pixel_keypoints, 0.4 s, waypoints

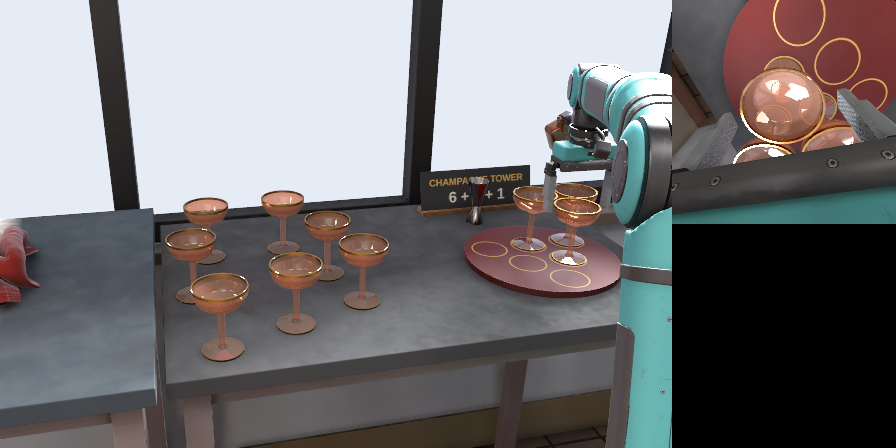R 464 -40 1308, -1 92 39, -98 7 -19, 110. Camera 600, 1 -92 -39

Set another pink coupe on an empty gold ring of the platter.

R724349471747440473684446472
